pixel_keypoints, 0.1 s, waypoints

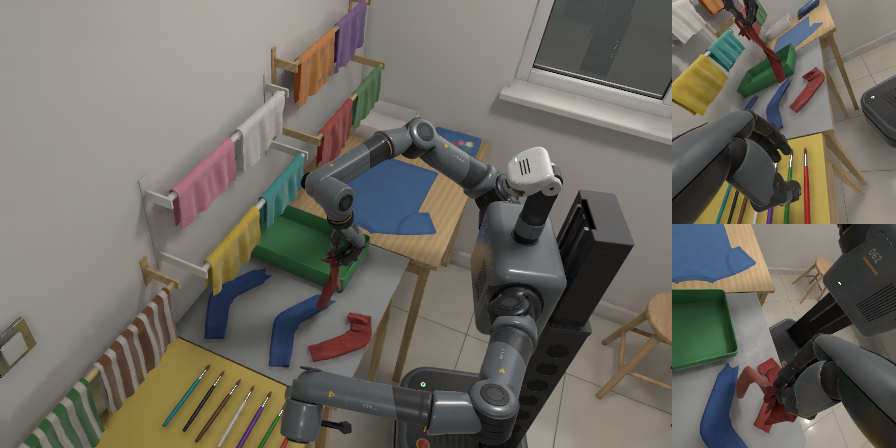R 1 79 1455, -44 70 56, 87 18 46, 0, tips 16 45 121, 24 56 125, 6 56 124, -13 50 121. L -70 438 1254, -7 73 68, 7 69 -72, 35, tips 17 -22 123, 26 -73 124, 6 -73 124, -15 -73 121. Base. Camera 1346, 7 -73 -68

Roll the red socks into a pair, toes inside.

R517506486491550491499553489t505524487i498482491m500491495r500500500 L470746500468802502468773498t500500500i500500500m500501500r500500500 B500500500
